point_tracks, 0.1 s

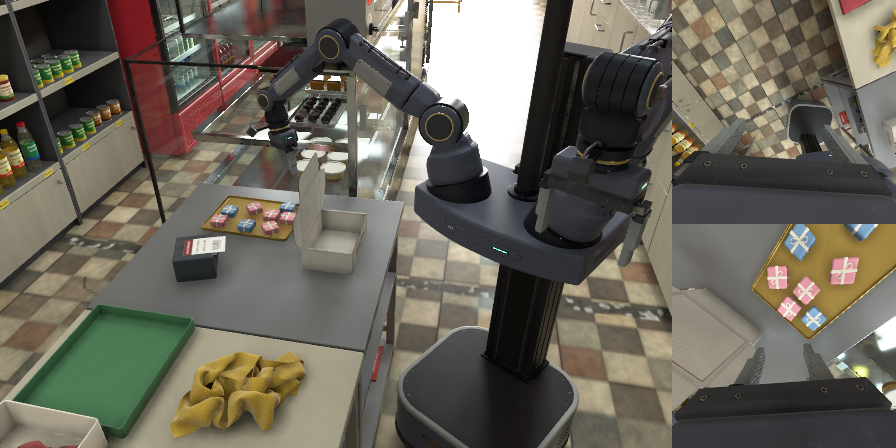R -142 -171 1718, 21 90 38, -46 -25 85, 54. L 347 21 781, 3 84 54, -70 -37 61, 110. Base. Camera 1661, -3 -84 -54
0: (279.6, 130.6, 1.672)
1: (294.0, 169.9, 1.686)
2: (284.6, 165.9, 1.749)
10: (600.8, 161.2, 0.716)
11: (538.6, 220.7, 0.821)
12: (628.3, 256.6, 0.741)
base: (0.000, 0.000, 0.000)

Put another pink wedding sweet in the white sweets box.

0: (271.3, 139.5, 1.697)
1: (280.0, 179.8, 1.717)
2: (271.1, 173.2, 1.778)
10: (600.8, 161.3, 0.716)
11: (538.6, 220.8, 0.821)
12: (628.3, 256.7, 0.741)
